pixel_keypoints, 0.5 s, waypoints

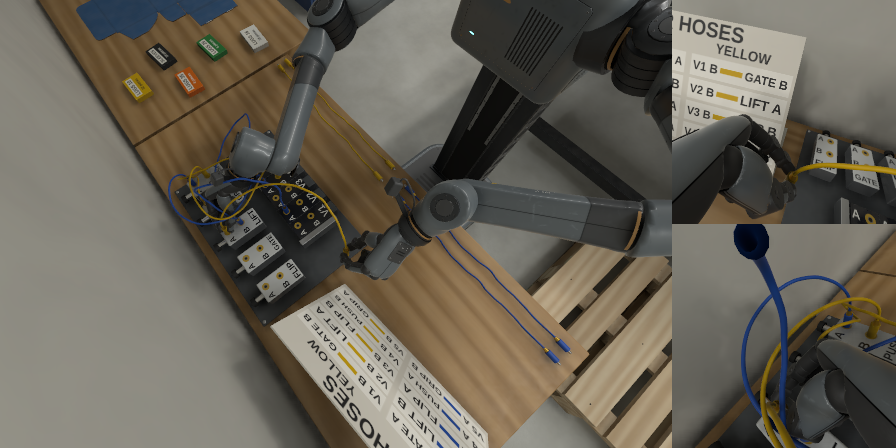R -268 6 738, -1 91 42, -84 -24 49, 0, tips 11 34 123, 24 53 124, 6 45 63, -14 43 56. L 29 56 620, -56 -3 83, 29 -94 17, 0, tips 16 -37 122, 25 -58 124, 6 -45 63, -14 -42 56. Base. Camera 754, -5 -34 -94

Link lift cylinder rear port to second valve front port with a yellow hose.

R382435518392507518387504518t508523492i498481490m500500500r500500500 L554552501514534501511548501t505483493i499519492m500500500r500500500 B500500500
